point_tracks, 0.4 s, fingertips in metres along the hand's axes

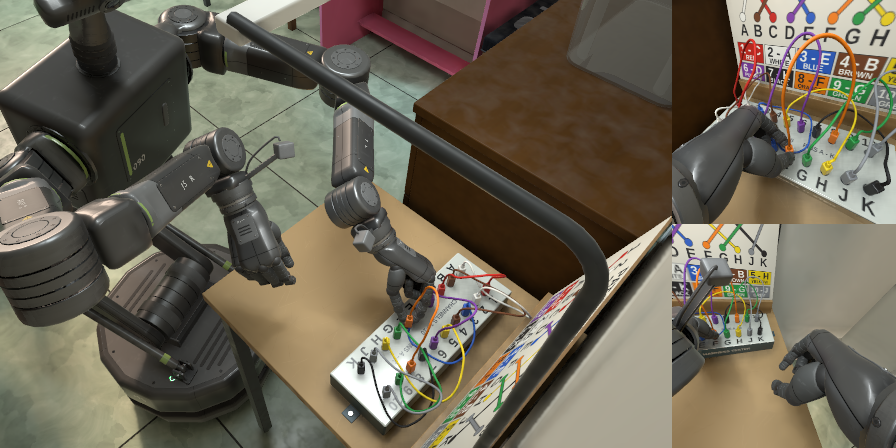R -77 76 883, 37 52 77, 17 77 -61, 8, tips 15 31 124, 15 63 125, 6 44 74, -10 40 67, -21 39 60. L 126 157 929, -2 94 35, -100 -4 3, 0, tips 15 -38 124, 17 -58 126, 7 -45 63, -10 -43 56, -22 -41 51. Base. Camera 900, 0 -62 -79
0: (252.4, 231.9, 0.791)
1: (287.0, 262.3, 0.891)
2: (288.9, 276.4, 0.874)
3 thumb: (0.015, 0.031, 0.124)
4 index: (0.015, 0.063, 0.125)
5 middle: (0.006, 0.044, 0.074)
6 ring: (-0.010, 0.040, 0.067)
7 little: (-0.021, 0.039, 0.060)
10: (413.2, 249.9, 0.887)
11: (402.3, 313.6, 0.929)
12: (413.9, 314.1, 0.929)
13 thumb: (0.015, -0.038, 0.124)
14 index: (0.017, -0.058, 0.126)
15 middle: (0.007, -0.045, 0.063)
16 ring: (-0.010, -0.043, 0.056)
17 little: (-0.022, -0.041, 0.051)
base: (0.000, 0.000, 0.000)

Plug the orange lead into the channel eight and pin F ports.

0: (252.7, 232.0, 0.791)
1: (287.2, 262.4, 0.892)
2: (289.2, 276.5, 0.875)
5 middle: (0.006, 0.044, 0.075)
6 ring: (-0.010, 0.040, 0.066)
10: (413.1, 249.2, 0.886)
11: (402.0, 313.0, 0.928)
12: (413.6, 313.5, 0.927)
13 thumb: (0.019, -0.064, 0.112)
14 index: (0.021, -0.030, 0.113)
16 ring: (-0.011, -0.043, 0.056)
17 little: (-0.021, -0.041, 0.052)
